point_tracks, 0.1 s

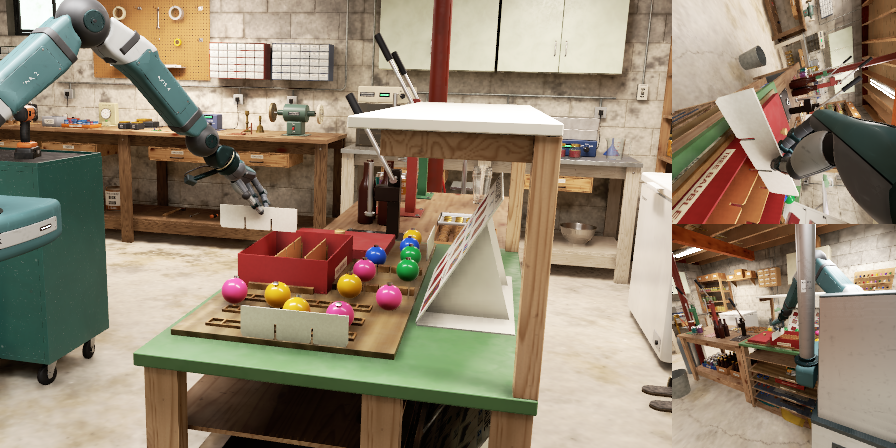R -185 -38 1679, 50 85 14, 22 -28 93, 0, tips 16 41 124, 22 53 125, 5 55 125. Base. Camera 1308, 3 -98 -20
0: (234.2, 165.3, 1.662)
1: (258.4, 208.5, 1.670)
2: (261.0, 206.4, 1.688)
3: (0.016, 0.041, 0.124)
4: (0.022, 0.053, 0.125)
5: (0.005, 0.055, 0.125)
base: (0.000, 0.000, 0.000)

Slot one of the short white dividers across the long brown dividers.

0: (233.1, 164.8, 1.663)
1: (257.3, 207.9, 1.670)
2: (260.0, 205.8, 1.689)
3: (0.019, 0.057, 0.118)
4: (0.021, 0.043, 0.121)
5: (0.005, 0.050, 0.123)
base: (0.006, 0.000, -0.009)
